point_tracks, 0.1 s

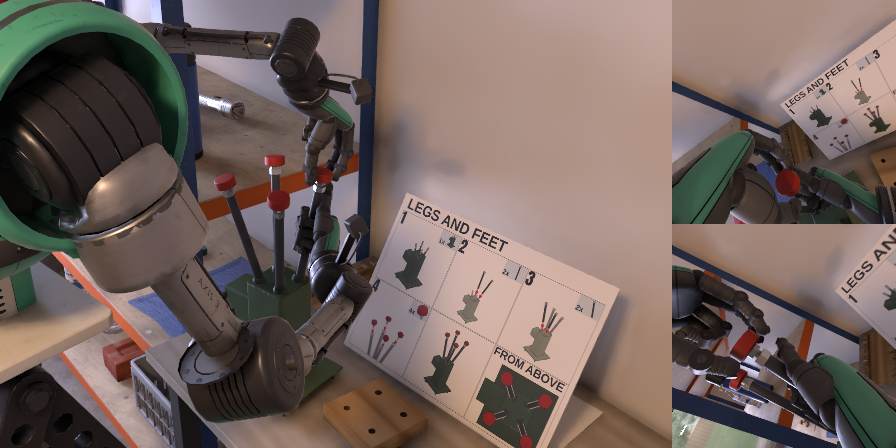R -85 -22 1241, -81 -44 38, 53 -27 80, 0, tips 64 98 77, 23 44 56, 5 45 53, -13 44 54, -28 41 61. L -21 -76 1187, -20 88 42, -57 24 -78, 35, tips 15 -21 124, 24 -72 126, 6 -72 126, -10 -40 66, -21 -39 59. Base. Camera 897, 1 -88 -48
0: (343.2, 243.7, 1.195)
1: (277.1, 210.8, 1.233)
2: (284.6, 207.5, 1.249)
3: (0.064, 0.098, 0.077)
4: (0.023, 0.044, 0.056)
5: (0.005, 0.045, 0.053)
6: (-0.013, 0.044, 0.054)
7: (-0.028, 0.041, 0.061)
10: (337.5, 96.5, 1.136)
11: (310.1, 176.2, 1.165)
12: (331.7, 169.0, 1.208)
13: (0.015, -0.021, 0.124)
14: (0.024, -0.072, 0.126)
15: (0.006, -0.072, 0.126)
16: (-0.010, -0.040, 0.066)
17: (-0.021, -0.039, 0.059)
base: (0.000, 0.000, 0.000)

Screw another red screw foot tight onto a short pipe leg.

0: (343.0, 242.2, 1.193)
1: (276.5, 211.3, 1.233)
2: (284.0, 208.0, 1.249)
3: (0.064, 0.096, 0.080)
4: (0.023, 0.047, 0.056)
5: (0.005, 0.047, 0.052)
6: (-0.013, 0.046, 0.052)
7: (-0.028, 0.042, 0.060)
10: (338.0, 96.2, 1.135)
11: (319.4, 177.5, 1.166)
12: (322.5, 166.7, 1.207)
13: (0.015, -0.026, 0.124)
14: (0.024, -0.067, 0.126)
15: (0.006, -0.066, 0.126)
16: (-0.009, -0.040, 0.065)
